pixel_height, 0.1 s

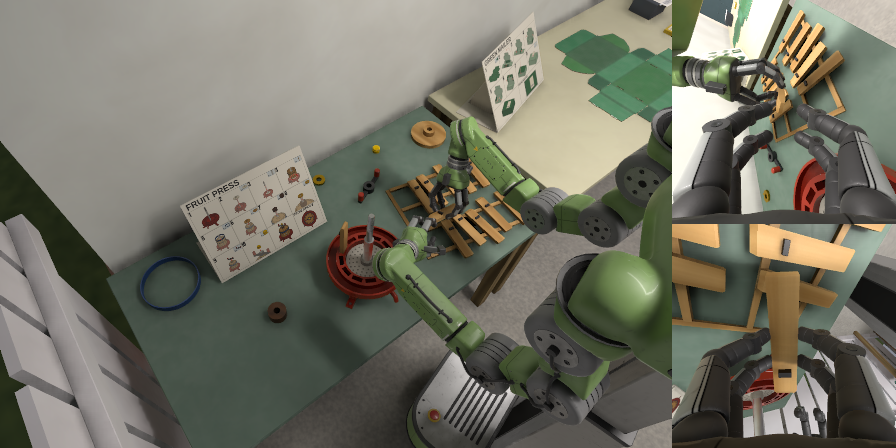R 339 1137 820, -10 90 -43, 71 -24 -66, 25, tips 18 -20 146, 18 21 146, -18 21 146, -18 -20 146. L 257 1071 700, 49 51 71, 2 80 -60, 26, tips 18 21 147, 18 -21 147, -18 -21 147, -18 21 147. Base. Camera 1220, 0 83 56, 100 0 0

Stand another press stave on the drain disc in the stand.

R449212089496480510485t500514495i500480492m500480493r500520492 L432226136512507512501t500500500i500499500m500500500r500499500 B500500500
